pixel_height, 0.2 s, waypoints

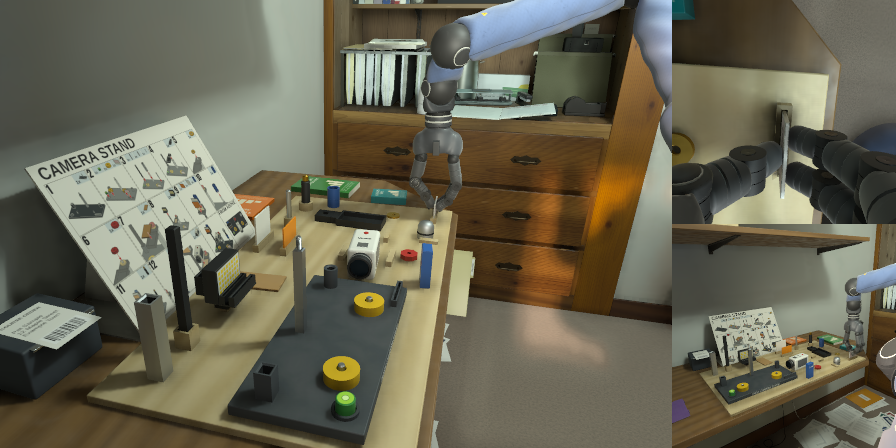R 241 401 1103, 5 100 -1, 96 -5 -26, 0, tips 0 -12 177, 15 11 179, -15 11 178. Base. Camera 461, 0 39 92, 100 0 0

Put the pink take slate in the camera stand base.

R434200059t500506496i500495497m500496498 B500500500
